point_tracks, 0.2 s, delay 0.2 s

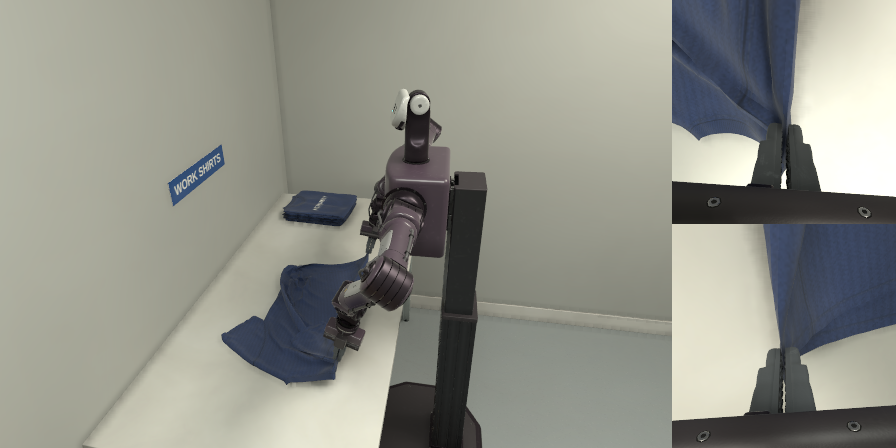R 137 108 1948, -20 85 48, -97 -22 -1, 2. L 6 400 1418, -19 83 53, 92 34 -20, 4. Base. Camera 1909, -4 -88 -47
0: (375.0, 224.4, 1.890)
1: (370.6, 249.5, 1.948)
2: (365.4, 248.3, 1.948)
10: (345.1, 326.8, 1.355)
11: (340.6, 356.4, 1.416)
12: (333.4, 353.3, 1.421)
base: (0.000, 0.000, 0.000)

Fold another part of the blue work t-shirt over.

0: (383.8, 231.9, 1.894)
1: (379.0, 256.6, 1.953)
2: (374.3, 255.5, 1.953)
10: (357.5, 335.5, 1.360)
11: (351.0, 364.3, 1.421)
12: (344.8, 361.8, 1.424)
